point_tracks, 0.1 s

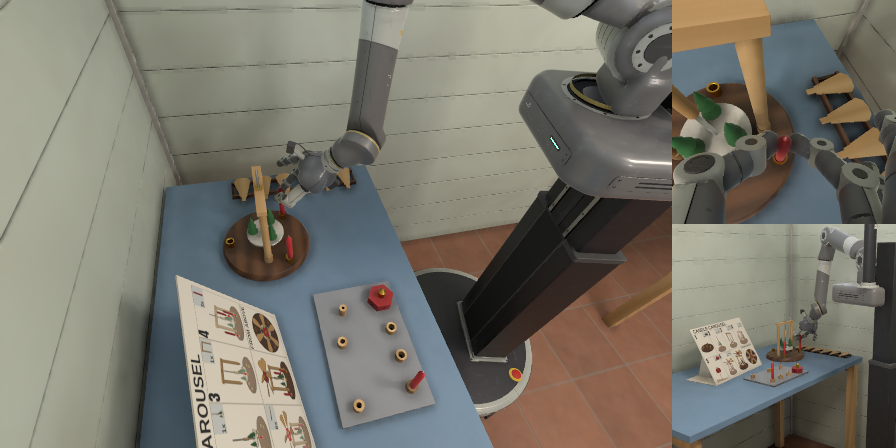R -145 -85 919, -73 35 58, 13 -77 63, 7, tips 0 -16 175, 30 97 176, 0 13 178, -30 94 176. Base. Camera 774, 6 -65 -76
0: (312.3, 172.0, 0.849)
1: (280.1, 195.1, 0.910)
2: (282.4, 188.1, 0.927)
3: (0.000, -0.016, 0.175)
4: (0.030, 0.097, 0.176)
5: (0.000, 0.013, 0.178)
6: (-0.030, 0.094, 0.176)
base: (0.000, 0.000, 0.000)

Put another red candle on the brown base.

0: (312.3, 173.6, 0.853)
1: (280.5, 195.6, 0.916)
2: (282.2, 190.3, 0.929)
3: (0.000, 0.005, 0.165)
5: (0.000, -0.021, 0.158)
